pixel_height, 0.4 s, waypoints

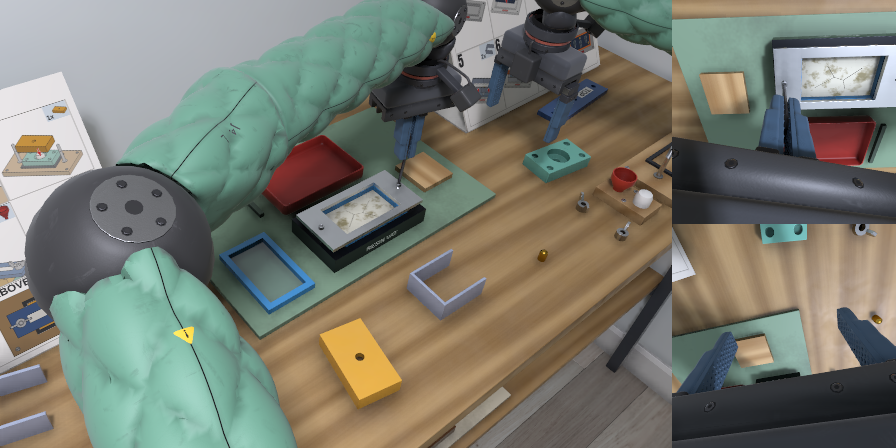R 313 529 785, 0 100 0, 63 0 -78, 100. L 131 544 709, 0 100 0, -91 0 -41, 4. Base. Camera 667, 4 70 71, 100 -6 0

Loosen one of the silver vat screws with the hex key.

R521114138 L404148122500604500496 B500500500
